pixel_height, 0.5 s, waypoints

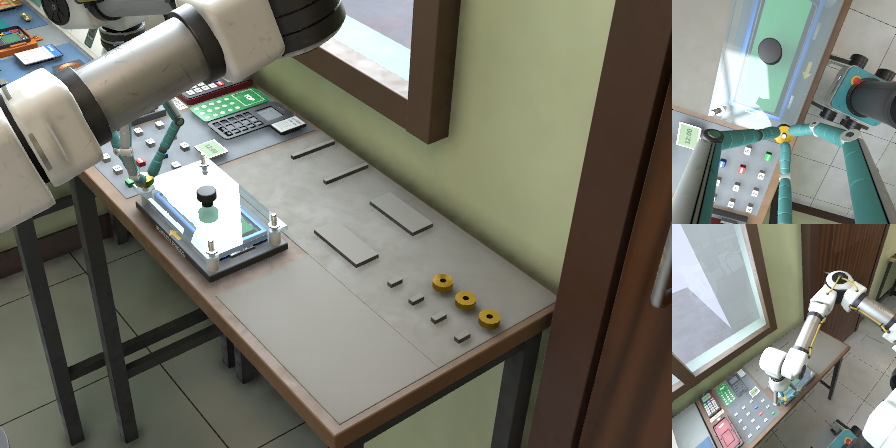R -277 718 1106, 0 100 0, -90 0 -43, 15, tips 0 -13 197, 13 6 197, -11 9 197. Base. Camera 782, 0 59 81, 100 -1 0

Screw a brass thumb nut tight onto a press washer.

R143178053500589499485t500513496i478489492m520486492 B500500500
